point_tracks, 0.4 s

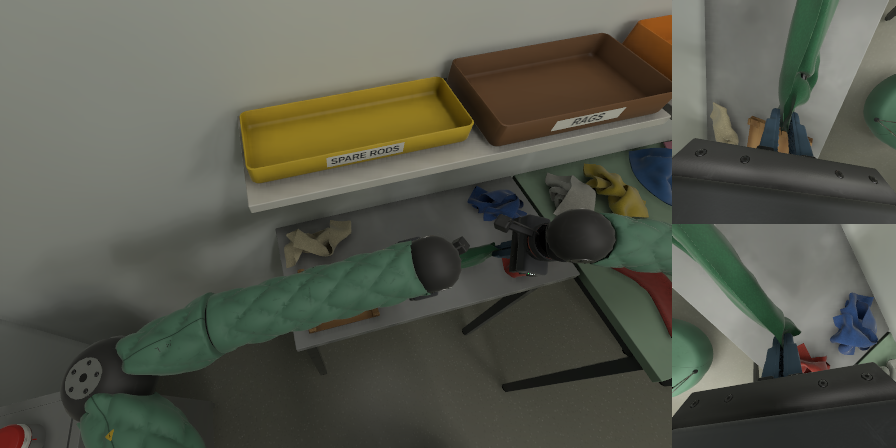R 367 62 709, -11 20 97, 21 -95 22, 2. L 152 104 690, 3 20 98, 24 95 -21, 13. Base. Camera 748, -3 -52 -85
0: (537.7, 243.0, 0.592)
1: (497.9, 255.5, 0.706)
2: (498.8, 245.8, 0.711)
10: (417.1, 266.9, 0.572)
11: (406.8, 278.0, 0.686)
12: (402.5, 263.3, 0.693)
base: (0.000, 0.000, 0.000)

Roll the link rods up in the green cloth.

0: (541.5, 243.0, 0.582)
1: (500.0, 253.9, 0.697)
2: (501.1, 244.5, 0.701)
10: (419.4, 268.0, 0.562)
11: (407.3, 276.0, 0.678)
12: (403.9, 263.8, 0.682)
